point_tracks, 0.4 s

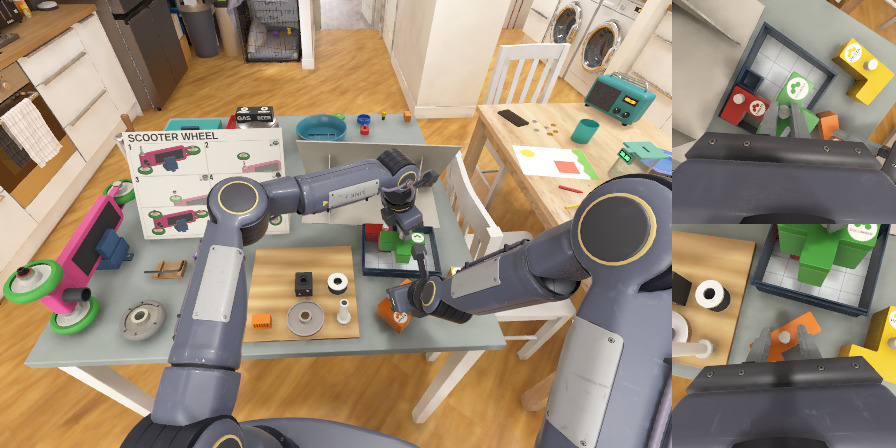R 150 158 769, -18 14 97, 95 -22 21, 38. L 173 22 824, 24 58 78, 40 68 -62, 17. Base. Head 13 47. Camera 733, 0 -68 -73
0: (420.8, 293.8, 0.653)
1: (387.1, 293.3, 0.763)
2: (409.7, 286.7, 0.776)
10: (399.4, 201.9, 0.730)
11: (407.3, 236.8, 0.812)
12: (399.7, 226.7, 0.835)
base: (0.000, 0.000, 0.000)
head: (0.221, 0.821)

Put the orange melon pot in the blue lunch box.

0: (419.8, 295.1, 0.657)
1: (394.0, 292.3, 0.771)
2: (401.8, 289.9, 0.776)
10: (398.5, 212.8, 0.756)
11: (404.5, 243.0, 0.844)
12: (400.5, 237.6, 0.856)
head: (0.218, 0.821)
